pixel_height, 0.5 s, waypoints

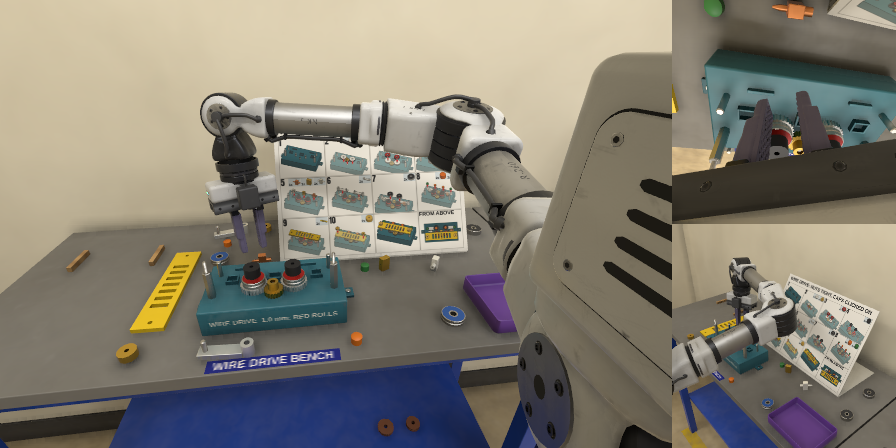R -157 312 512, 7 99 -11, 87 -1 50, 24. Base. Camera 412, -1 47 88, 100 1 0

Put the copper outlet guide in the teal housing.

R255238083494413492500 B500500500
